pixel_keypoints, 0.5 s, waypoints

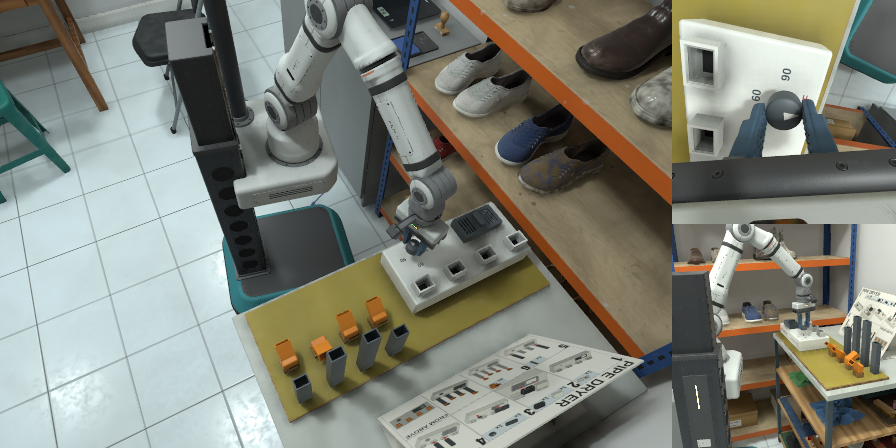R 182 48 1056, -2 54 84, -69 -62 38, 33. Base. Camera 1044, 2 -53 -84

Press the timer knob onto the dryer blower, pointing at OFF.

R589491514582537518577527508 B500500499
